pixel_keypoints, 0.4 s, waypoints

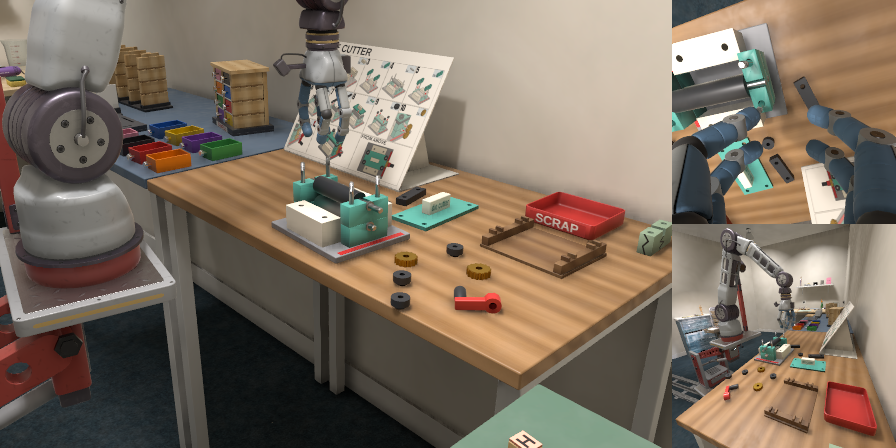R -23 -170 1196, 1 93 38, -44 -34 83, 42, tips 18 -29 146, 18 29 146, -18 29 146, -18 -29 146. Base. Camera 1279, 0 -92 -38

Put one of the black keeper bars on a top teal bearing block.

R483271524495370532472363514i500500500m500500500r500500500
